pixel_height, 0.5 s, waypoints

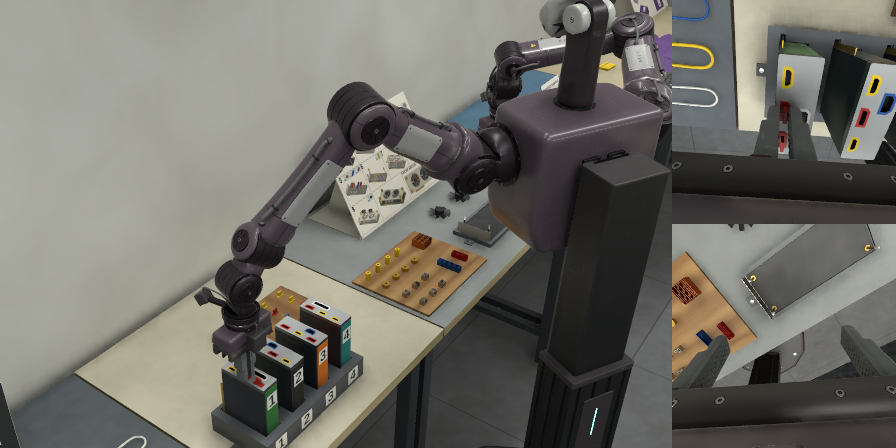R 429 982 1886, 0 100 0, 91 0 42, 110. L -168 1040 1128, 0 100 0, 60 0 80, 8. Base. Camera 1221, 0 53 85, 100 0 0

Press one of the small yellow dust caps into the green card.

R496158238500500500500 L245365192500500500502 B500500500
